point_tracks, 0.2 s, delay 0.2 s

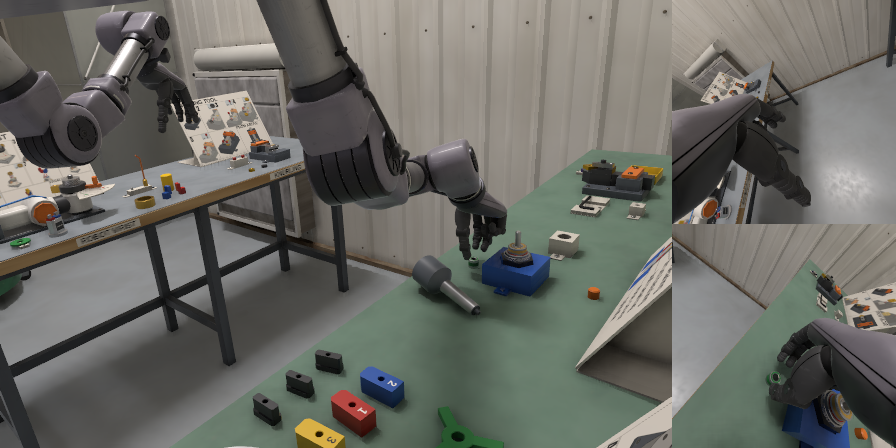R 269 48 973, 8 93 36, 66 -32 68, 34, tips 15 23 124, 23 72 125, 5 72 125, -11 40 66, -27 38 59. L -360 -231 1129, 8 93 36, -29 37 -88, 96, tips 15 12 123, 26 -105 124, 5 -106 125, -16 -106 122, -40 -102 103. Base. Camera 455, -8 -93 -36
0: (473.6, 189.0, 0.931)
1: (465.7, 252.4, 0.955)
2: (478.9, 242.7, 0.992)
3: (0.015, 0.023, 0.124)
4: (0.023, 0.072, 0.125)
5: (0.005, 0.072, 0.125)
6: (-0.011, 0.040, 0.066)
7: (-0.027, 0.038, 0.059)
10: (166.0, 66.4, 1.086)
11: (161.4, 126.4, 1.078)
12: (190.6, 116.9, 1.181)
13: (0.015, 0.012, 0.123)
14: (0.026, -0.105, 0.124)
15: (0.005, -0.106, 0.125)
16: (-0.016, -0.106, 0.122)
17: (-0.040, -0.102, 0.103)
base: (0.000, 0.000, 0.000)

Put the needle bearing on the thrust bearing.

0: (473.8, 198.6, 0.938)
1: (466.7, 260.7, 0.964)
2: (478.4, 251.8, 0.997)
3: (0.015, 0.025, 0.124)
4: (0.023, 0.070, 0.125)
5: (0.005, 0.070, 0.124)
6: (-0.011, 0.040, 0.065)
10: (165.9, 66.4, 1.086)
11: (161.5, 126.4, 1.078)
12: (190.6, 116.9, 1.181)
